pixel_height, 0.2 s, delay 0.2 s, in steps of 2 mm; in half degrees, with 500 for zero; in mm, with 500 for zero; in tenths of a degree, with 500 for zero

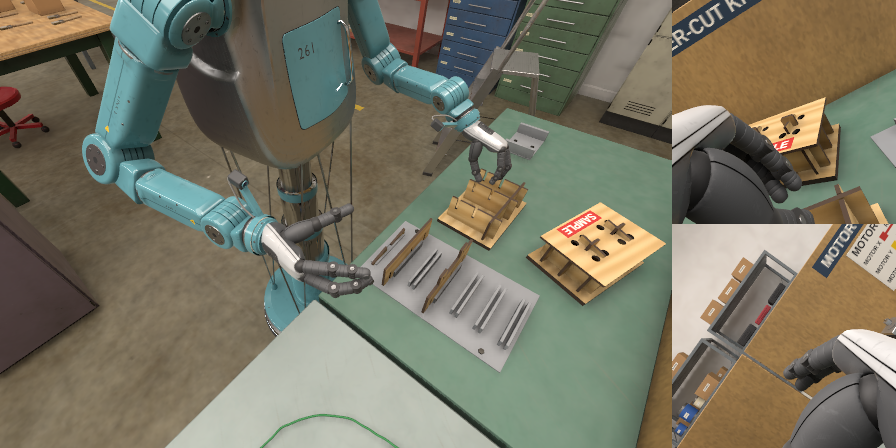R 16 360 291, 98 -16 14, 15 4 -99, 96, tips 15 -12 123, 21 106 124, 4 106 125. L 363 542 633, 9 93 -34, -83 26 49, 17, tips 15 -31 124, 21 -63 126, 4 -63 125. Base. Camera 1587, -2 74 67, 100 2 0

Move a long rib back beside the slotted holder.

R352239614 L461184522461523545501t500500500
